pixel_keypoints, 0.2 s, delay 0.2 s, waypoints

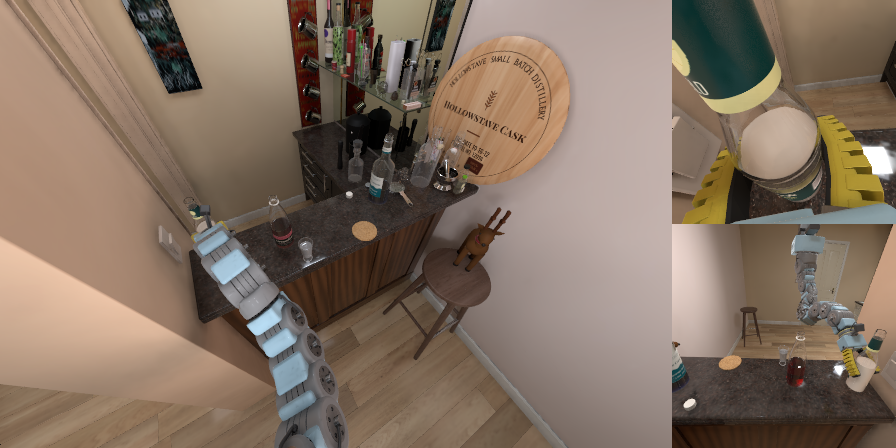R -415 25 734, -55 -13 82, 76 -49 43, 58. Base. Head -29 49. Camera 1758, 0 -66 -75

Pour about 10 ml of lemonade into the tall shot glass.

R376519496362517501383501494 B500500500 E500499
